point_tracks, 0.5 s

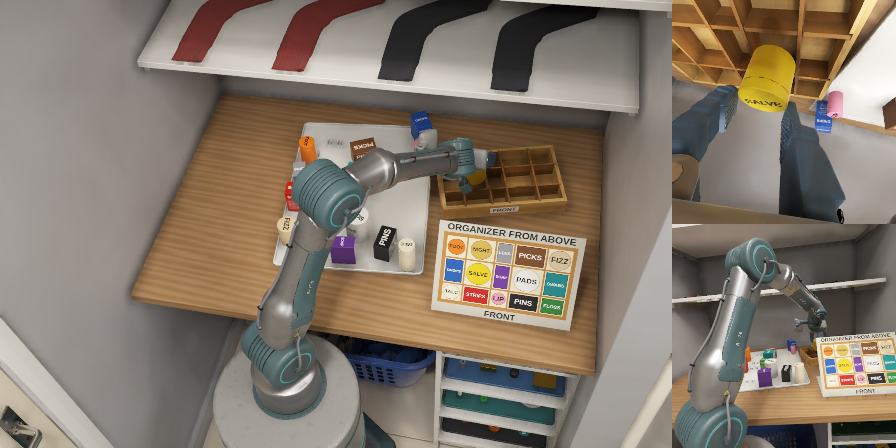R 318 -168 1867, 23 -11 97, -97 -14 21, 55. Base. Camera 1526, -9 -60 -79
0: (460.2, 156.1, 1.751)
1: (478.8, 157.0, 1.859)
2: (448.3, 153.1, 1.875)
base: (0.000, 0.000, 0.000)

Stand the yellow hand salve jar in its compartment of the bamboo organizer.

0: (461.0, 157.8, 1.754)
1: (479.2, 158.2, 1.862)
2: (449.7, 154.7, 1.878)
